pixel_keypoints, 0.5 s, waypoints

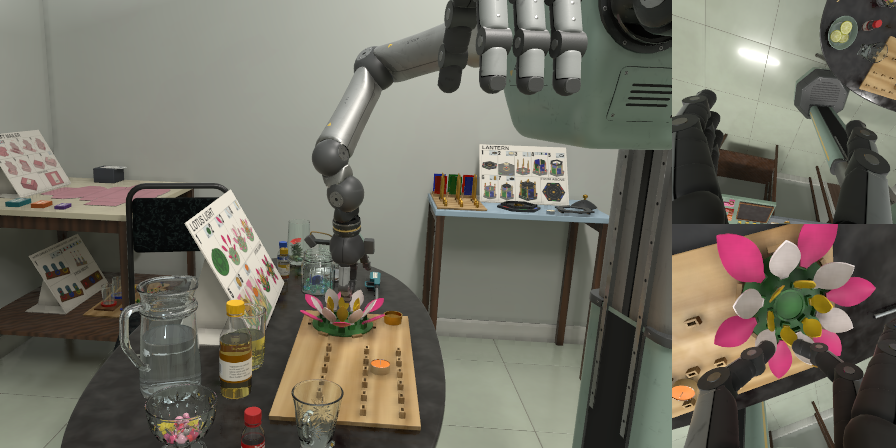R 30 149 1282, 4 91 42, 24 -42 88, 17, tips 0 -18 145, 23 99 132, 0 16 146, -23 100 131. L 105 -109 412, -3 97 22, -13 -23 97, 126, tips 0 76 145, 23 -74 147, 0 -74 147, -23 -74 147. Base. Camera 530, 3 -97 -22

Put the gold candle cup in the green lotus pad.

R557521563550599544559591546t500500500i500504496m500501500r500503497 L664082505615272504695261506 B500500500
